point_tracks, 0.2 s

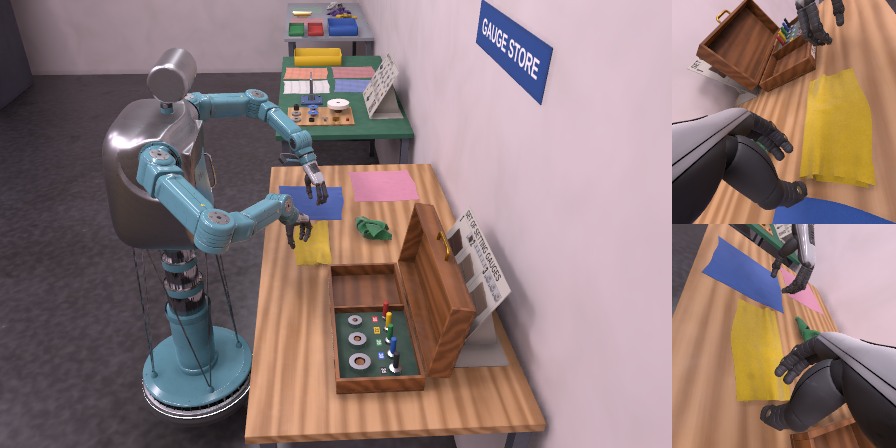R -125 57 1840, 0 85 53, 57 -44 70, 40, tips 15 20 125, 24 74 125, 7 75 125. L -78 -95 2081, -1 84 54, -65 -41 64, 39, tips 15 -20 124, 24 -74 125, 6 -74 125. Base. Camera 1143, 0 -84 -53
0: (296.1, 209.1, 1.776)
1: (291.7, 244.3, 1.819)
2: (302.8, 236.1, 1.861)
3: (0.015, 0.020, 0.125)
4: (0.024, 0.074, 0.125)
5: (0.007, 0.075, 0.125)
10: (313.9, 169.2, 2.017)
11: (309.4, 194.8, 2.100)
12: (319.3, 200.9, 2.062)
13: (0.015, -0.020, 0.124)
14: (0.024, -0.074, 0.125)
15: (0.006, -0.074, 0.125)
base: (0.000, 0.000, 0.000)

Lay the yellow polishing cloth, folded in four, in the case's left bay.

0: (296.2, 206.0, 1.811)
1: (293.0, 241.1, 1.852)
2: (301.6, 232.2, 1.898)
3: (0.015, 0.019, 0.125)
10: (316.7, 175.5, 1.994)
11: (313.1, 200.8, 2.080)
12: (321.1, 207.8, 2.037)
13: (0.015, -0.019, 0.124)
